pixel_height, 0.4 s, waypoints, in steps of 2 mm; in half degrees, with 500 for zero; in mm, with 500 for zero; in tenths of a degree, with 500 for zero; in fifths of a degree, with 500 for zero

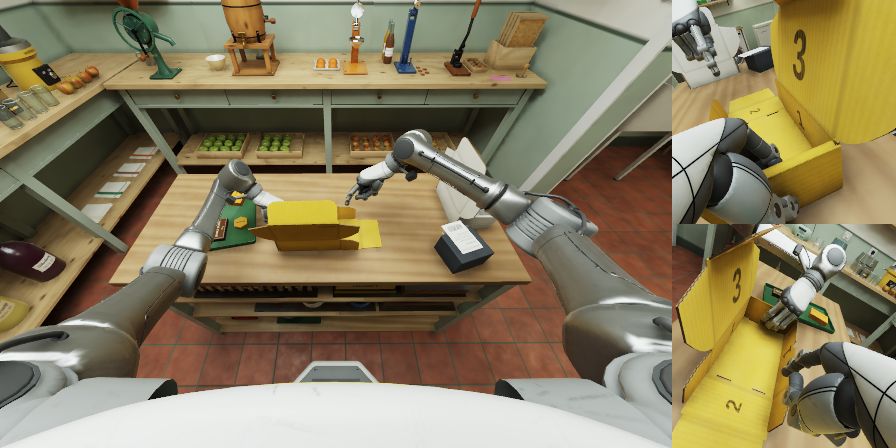R 107 553 520, 1 99 -11, -99 3 17, 0, tips 27 86 102, 31 119 131, 6 44 71, -10 41 64. L -201 644 465, 2 94 -34, -100 2 0, 4, tips 18 -45 132, 25 -64 135, 6 -65 133, -11 -64 131. Base. Head 0 52. Camera 1475, 0 79 61, 100 0 0

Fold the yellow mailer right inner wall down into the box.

R356223430505484502500t500500501i500500500m501499499r500500500 L278230415500500500496t493481492i498515495m500504499r500502500 B500500500 E500499
